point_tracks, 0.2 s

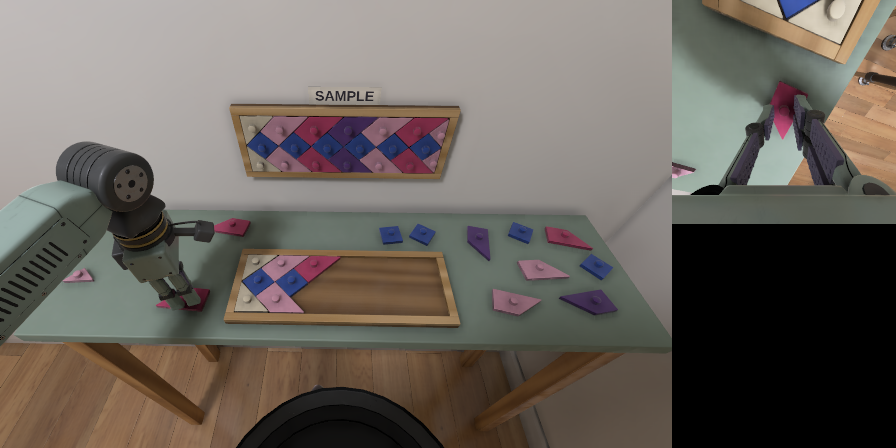R -260 112 546, 0 68 74, 31 70 -64, 25. Base. Camera 511, 0 -67 -74
0: (152.7, 244.7, 0.457)
1: (182.0, 278.3, 0.560)
2: (182.2, 300.3, 0.531)
base: (0.000, 0.000, 0.000)

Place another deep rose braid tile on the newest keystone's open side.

0: (154.4, 247.4, 0.461)
1: (183.2, 280.1, 0.564)
2: (183.5, 302.1, 0.536)
